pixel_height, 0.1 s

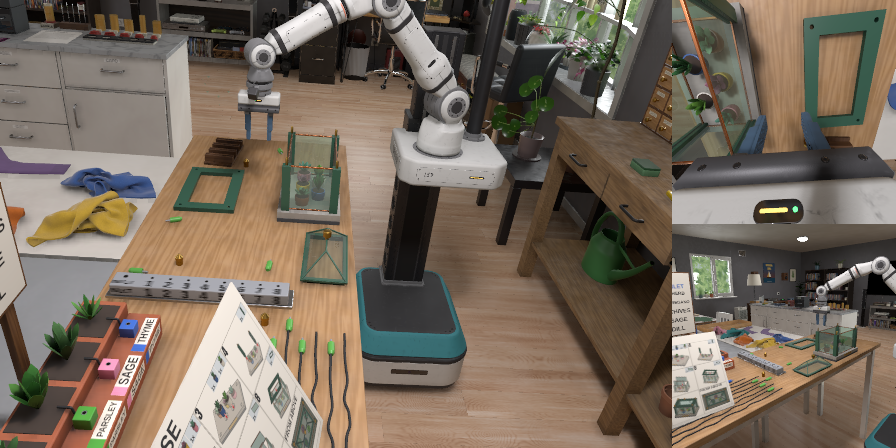R -173 557 1430, 0 100 0, -100 0 -3, 46. Base. Camera 733, 4 50 86, 100 -8 0

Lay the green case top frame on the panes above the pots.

R241144141500500501500 B500500500
